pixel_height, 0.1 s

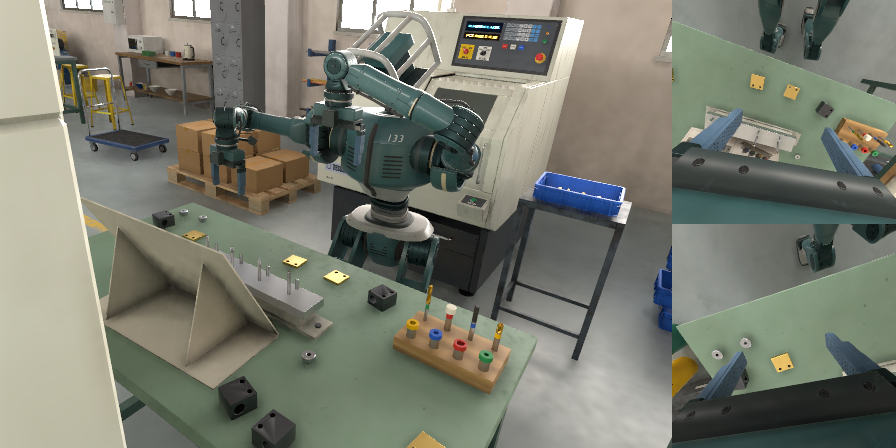R -303 484 1317, 0 100 0, 77 1 -63, 110. L 15 301 1077, 0 100 0, 87 0 -50, 110. Base. Camera 631, 2 41 91, 100 -6 0

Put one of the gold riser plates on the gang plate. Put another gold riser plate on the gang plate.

R227185147 L334154330 B552509477
